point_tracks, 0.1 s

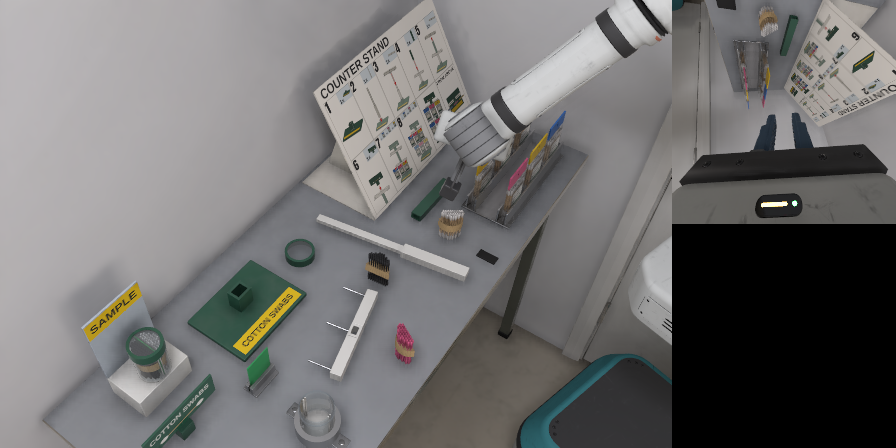R 224 -145 1157, 15 -11 98, -94 -32 11, 22. Camera 1827, -1 -66 -75
0: (472.8, 134.7, 1.039)
1: (482.1, 139.4, 1.155)
2: (457.7, 131.6, 1.159)

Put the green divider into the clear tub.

0: (464.4, 139.7, 1.031)
1: (465.0, 152.5, 1.151)
2: (441.5, 142.6, 1.152)
